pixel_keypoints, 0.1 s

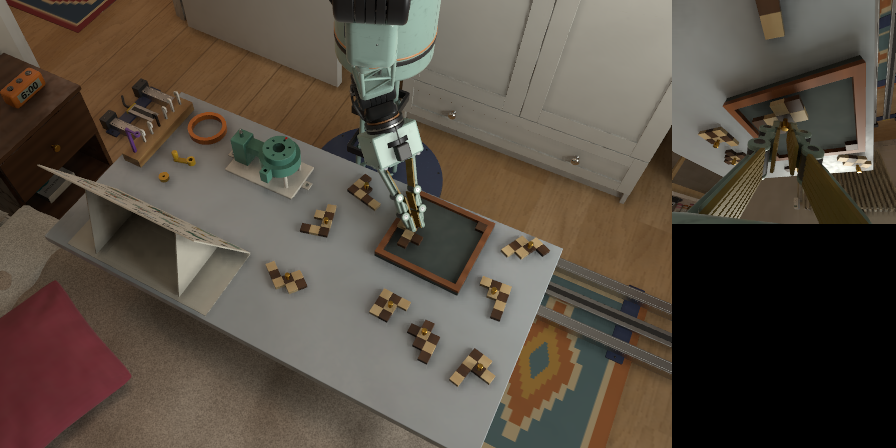R 187 -10 1557, 31 87 37, 86 -42 27, 11. Camera 1350, -1 -56 -83

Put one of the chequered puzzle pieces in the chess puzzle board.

R563427502572496503579490501
